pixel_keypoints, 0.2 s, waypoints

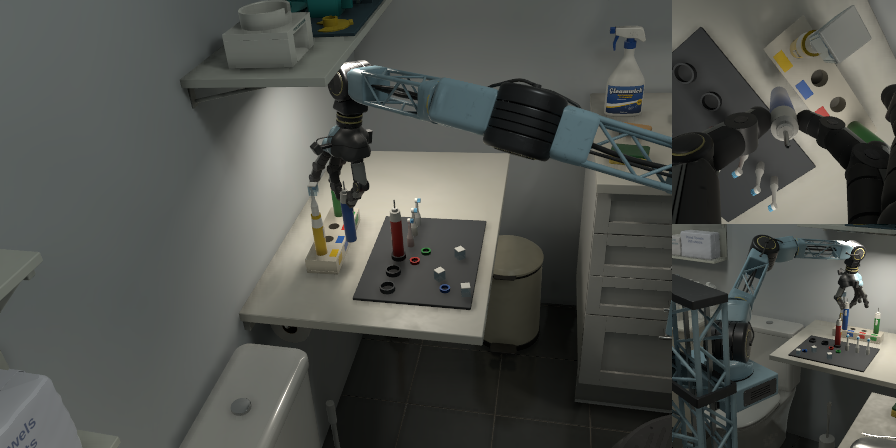R 22 -70 1600, -4 88 48, -57 -41 71, 21, tips 0 -24 175, 30 95 176, 0 21 178, -30 97 176. Base. Camera 1800, -12 -84 -52

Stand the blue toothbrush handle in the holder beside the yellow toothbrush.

R487383523486454528482447522t500512496i500501499m500483493r500500500 B500500500
